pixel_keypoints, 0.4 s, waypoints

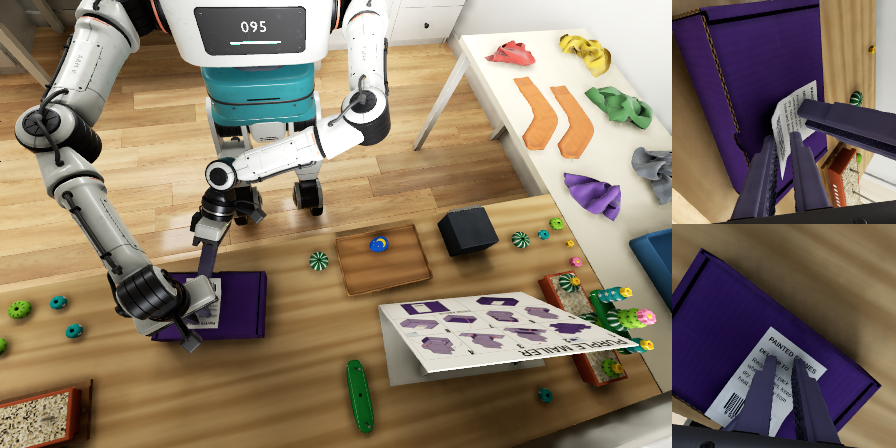R -304 203 682, -11 40 91, -85 44 -29, 17. L -302 131 698, -31 90 32, 10 36 -93, 14. Base. Camera 819, 11 -40 -91

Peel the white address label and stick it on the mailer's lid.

R346623512374628512356643509 L377496498366573493371560503 B500500500
